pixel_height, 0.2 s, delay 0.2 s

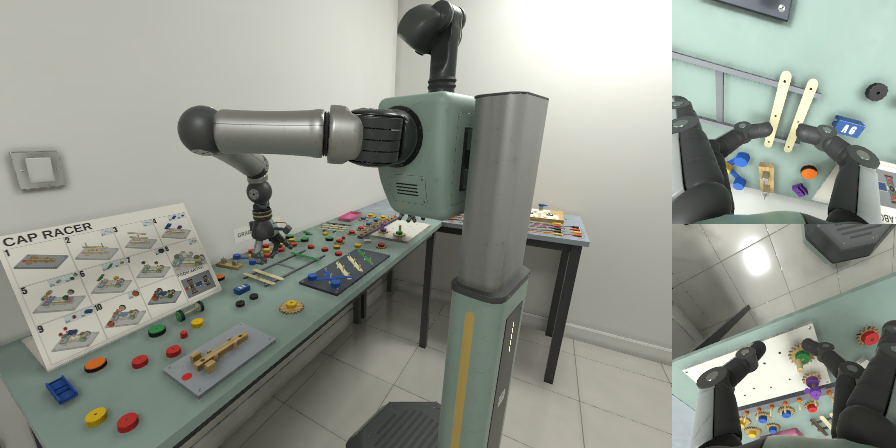R 364 347 1330, -1 100 0, -78 0 -62, 41, tips 0 -31 145, 23 102 129, 0 28 146, -23 102 129. L -227 390 956, 4 100 6, -41 8 -91, 24, tips 0 22 129, 23 -101 131, 0 -20 131, -23 -100 131. Base. Camera 460, 0 27 96, 100 1 0

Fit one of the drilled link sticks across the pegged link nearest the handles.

R418217113500500500501t500500500i500501500m500500500r500501500 L255268037500520501499t500500500i500498498m500500500r500496497 B500500500
